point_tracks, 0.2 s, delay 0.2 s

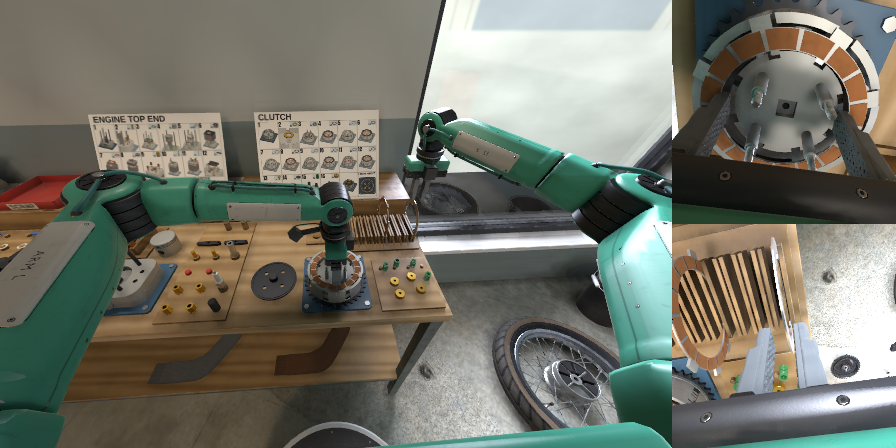R 252 -89 693, 0 76 65, 100 -3 4, 17. L -2 115 601, 1 75 66, -7 -66 75, 87. Base. Camera 543, 0 -76 -65
0: (426.8, 157.4, 0.614)
1: (410.4, 194.4, 0.692)
2: (422.3, 194.1, 0.694)
10: (333.8, 233.4, 0.522)
11: (332.9, 250.7, 0.642)
12: (335.6, 282.9, 0.561)
base: (0.000, 0.000, 0.000)

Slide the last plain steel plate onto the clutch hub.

0: (423.8, 169.1, 0.637)
1: (408.3, 203.6, 0.715)
2: (419.7, 203.2, 0.716)
10: (334.5, 235.5, 0.526)
11: (333.2, 250.9, 0.649)
12: (336.1, 285.8, 0.562)
